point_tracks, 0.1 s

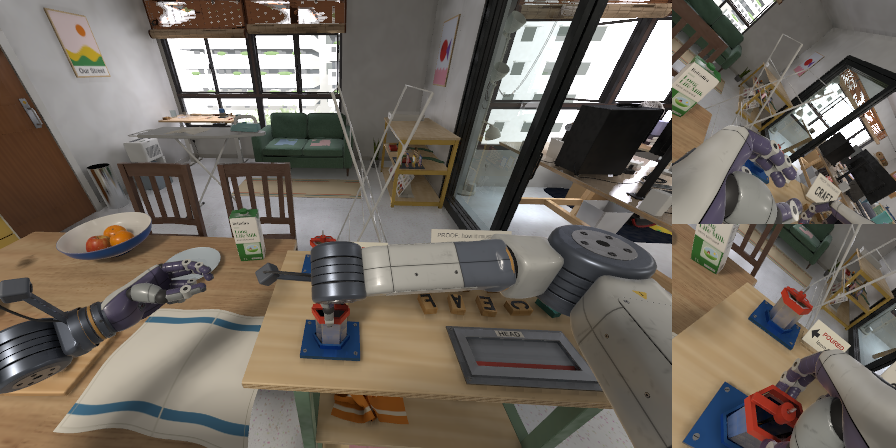R -11 173 512, -2 85 53, 5 -53 85, 47, tips 15 15 124, 24 77 126, 6 77 125, -10 43 56, -22 42 51. L -241 101 441, 99 -5 9, 11 52 -84, 18, tips 15 -31 125, 24 -63 125, 6 -64 125, -10 -40 66, -22 -40 59. Camera 1372, 0 -85 -53
0: (330.2, 262.3, 0.448)
1: (328.5, 320.3, 0.484)
2: (330.8, 293.9, 0.541)
3: (0.015, 0.015, 0.124)
4: (0.024, 0.077, 0.126)
5: (0.006, 0.077, 0.125)
6: (-0.010, 0.043, 0.056)
7: (-0.022, 0.042, 0.051)
10: (127.9, 284.7, 0.429)
11: (196.2, 287.3, 0.425)
12: (203.6, 272.2, 0.456)
13: (0.015, -0.031, 0.125)
14: (0.024, -0.063, 0.125)
15: (0.006, -0.064, 0.125)
16: (-0.010, -0.040, 0.066)
17: (-0.022, -0.040, 0.059)

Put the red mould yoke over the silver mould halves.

0: (330.3, 266.9, 0.454)
1: (328.8, 320.7, 0.496)
2: (330.6, 300.0, 0.540)
3: (0.017, 0.033, 0.121)
4: (0.023, 0.067, 0.124)
5: (0.006, 0.067, 0.123)
7: (-0.022, 0.042, 0.050)
10: (127.8, 284.8, 0.429)
11: (196.1, 287.3, 0.425)
12: (203.6, 272.2, 0.456)
14: (0.024, -0.062, 0.125)
15: (0.006, -0.063, 0.125)
17: (-0.021, -0.040, 0.059)
